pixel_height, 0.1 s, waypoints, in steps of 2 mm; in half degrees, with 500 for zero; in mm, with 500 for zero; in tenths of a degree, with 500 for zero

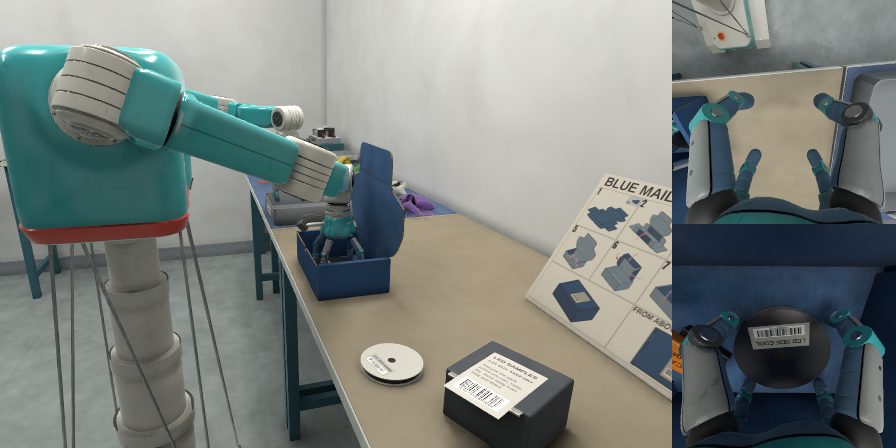R 5 414 1021, 0 100 0, 50 0 87, 108, tips 0 -61 123, 60 0 123, 0 61 123, -60 0 123. L -134 291 1245, -1 100 0, -83 0 56, 85, tips 0 49 123, 50 0 123, 0 -49 123, -50 0 123. Base. Camera 1229, 0 29 96, 100 0 0

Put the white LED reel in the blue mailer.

R337240437500499501499t500499501i501500500m500500500r500500500 L288194469500500500501t500499500i499500500m500501500r501500500 B500500500
